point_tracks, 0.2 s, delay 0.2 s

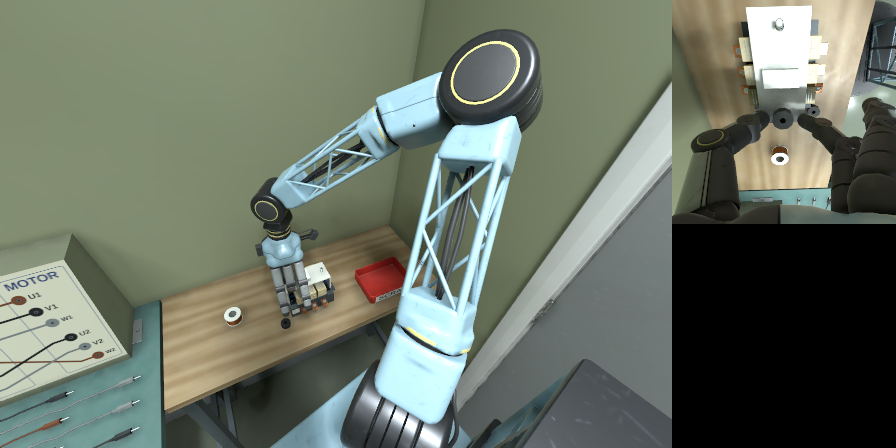R -142 157 843, 0 76 65, 36 60 -71, 38, tips 0 -32 176, 30 107 170, 0 29 178, -30 108 170. Camera 1647, 0 -75 -66
0: (281.1, 247.7, 0.765)
1: (283.9, 269.6, 0.863)
2: (288.6, 284.2, 0.822)
3: (0.000, -0.032, 0.176)
4: (0.030, 0.107, 0.170)
5: (0.000, 0.029, 0.178)
6: (-0.030, 0.108, 0.170)

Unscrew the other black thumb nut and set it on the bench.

0: (281.4, 246.9, 0.764)
1: (290.0, 268.7, 0.863)
2: (282.1, 283.6, 0.821)
4: (0.030, 0.124, 0.158)
5: (0.000, 0.030, 0.178)
6: (-0.030, 0.123, 0.158)
